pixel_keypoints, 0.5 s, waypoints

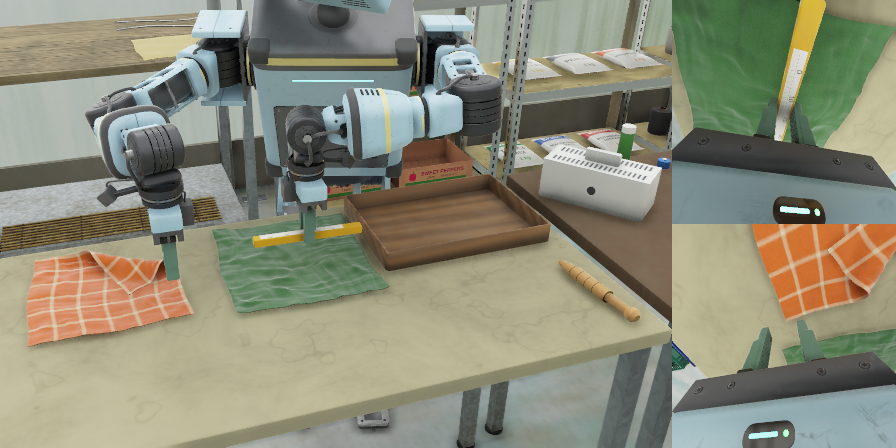R -273 69 1212, 0 88 48, -29 -46 84, 37. L -54 17 1377, -1 87 49, 29 47 -84, 19. Base. Camera 757, 0 -87 -49

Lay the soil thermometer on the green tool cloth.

R327464500 L456466511459555514455543508 B500500500
